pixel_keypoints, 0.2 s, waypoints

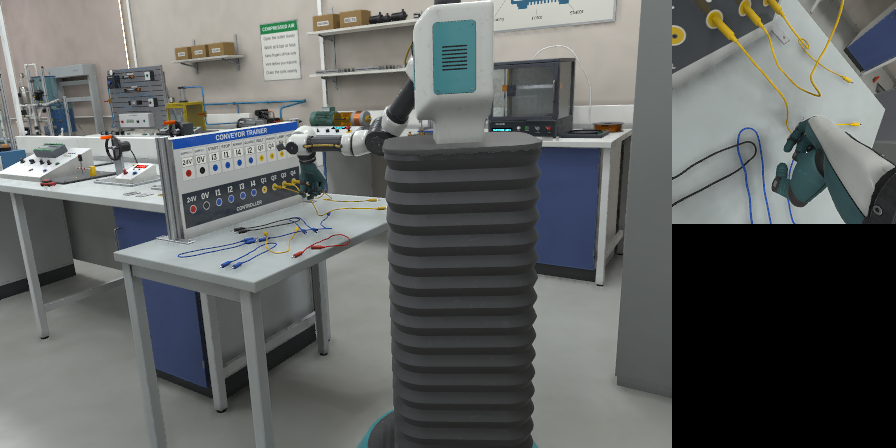R -105 -85 1993, -13 98 -11, 44 16 89, 8, tips 17 31 106, 18 64 108, 6 44 74, -10 40 66, -21 39 59. Base. Camera 1256, -6 -97 -25

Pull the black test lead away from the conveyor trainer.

R473415501469463503471464499t500499500i500500500m500500500r500500500l501500499 B500500500
